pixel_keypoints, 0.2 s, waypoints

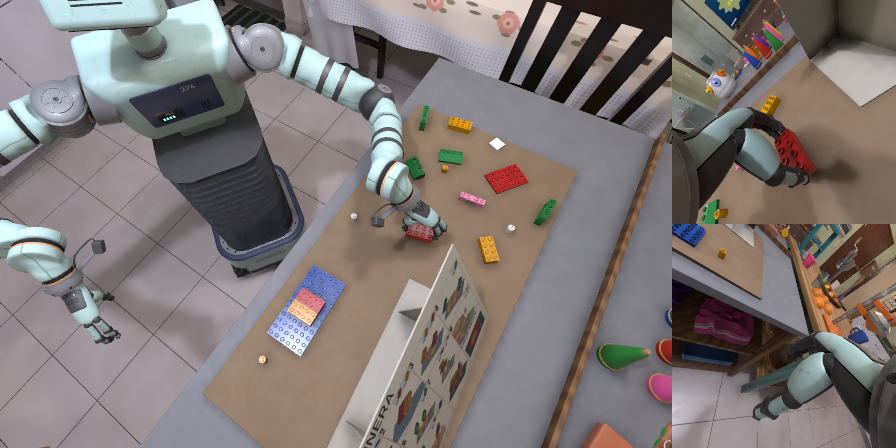R -488 201 747, 6 44 90, 37 82 -43, 76, tips 12 -5 104, 17 84 105, 4 84 105. L 202 19 827, 5 44 90, -96 -24 17, 57, tips 12 -5 105, 18 -75 105, 4 -75 105. Base. Camera 819, -6 -44 -90

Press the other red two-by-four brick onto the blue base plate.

R236617500274604502279670498t500500500i500500500m500500500 L592472490569503490596513492t504453485i499533493m500518497 B500500500
